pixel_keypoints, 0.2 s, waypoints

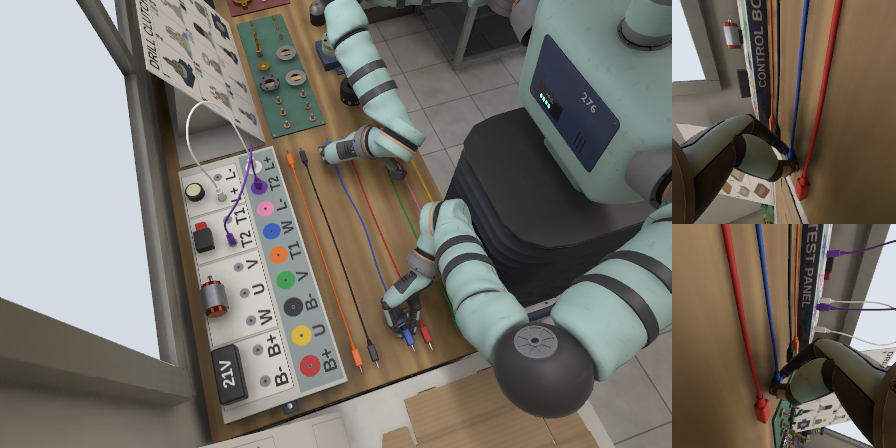R -10 -161 905, -20 -28 94, -95 30 -12, 0, tips 12 32 104, 13 51 106, 5 37 57. L 123 186 726, 23 92 33, 95 -28 12, 0, tips 12 -31 105, 13 -50 106, 5 -37 56. Base. Camera 746, -3 -45 -89

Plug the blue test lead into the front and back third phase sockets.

R504389484498382489489386489t502513495i503482493m500500498 L556567474572653485565658485t502488496i503515495m500500498 B500500500
